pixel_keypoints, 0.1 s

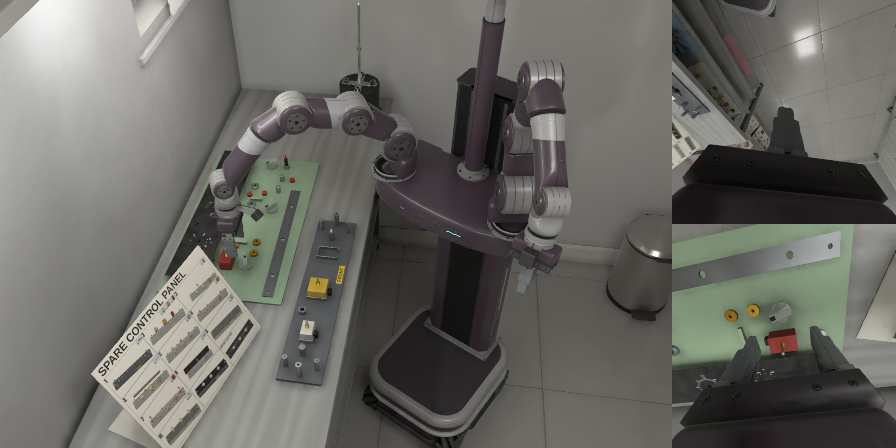R -289 56 1951, 5 72 69, -13 69 -71, 70. L 421 139 1520, -11 82 56, 77 42 -47, 0. Base. Camera 2309, -3 -72 -69

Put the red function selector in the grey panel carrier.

R382479509392508509385540509 L700526500 B500500500
